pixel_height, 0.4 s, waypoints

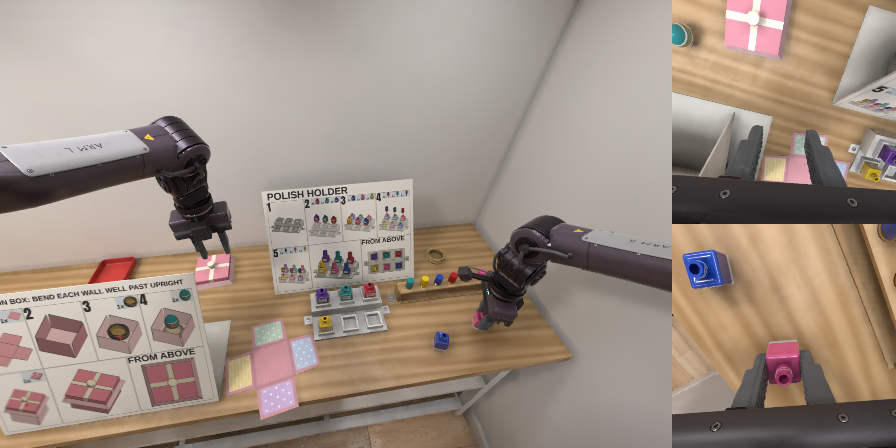R 364 638 345, -1 100 0, 27 0 96, 29. L -284 484 434, 0 100 0, 95 0 31, 40. Base. Camera 698, 0 68 74, 100 0 0

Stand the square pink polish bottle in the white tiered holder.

R423312080500479499471 L214250214 B500500500
